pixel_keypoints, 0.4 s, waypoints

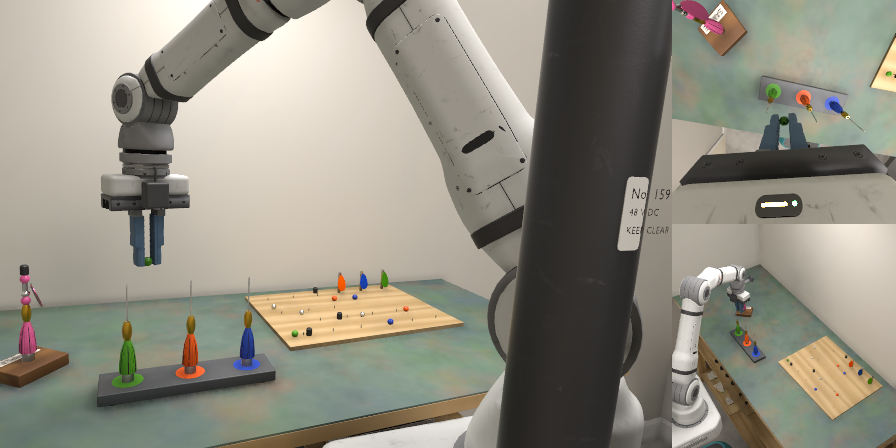R -279 48 696, -5 99 15, 75 -6 66, 13. Base. Camera 376, 6 -99 -15

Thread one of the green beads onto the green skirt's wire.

R290442476284567482298564471 B500500500
